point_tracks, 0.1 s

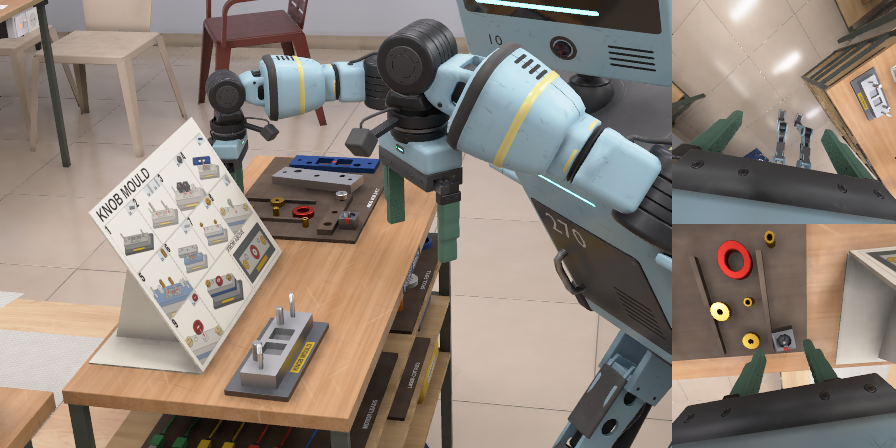R -195 -58 2175, 6 91 41, -10 42 -90, 52. L 98 8 1296, 5 91 42, -43 -36 83, 110. Base. Camera 920, -5 -91 -42
0: (228.6, 134.9, 2.126)
1: (237.8, 185.9, 2.208)
2: (231.1, 200.5, 2.142)
10: (417.9, 132.3, 1.246)
11: (393.1, 210.1, 1.350)
12: (448.6, 251.2, 1.243)
base: (0.000, 0.000, 0.000)

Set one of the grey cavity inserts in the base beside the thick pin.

0: (228.5, 137.2, 2.126)
1: (237.3, 188.0, 2.208)
2: (230.6, 202.7, 2.143)
10: (418.0, 131.9, 1.246)
11: (393.1, 209.8, 1.350)
12: (448.6, 250.8, 1.243)
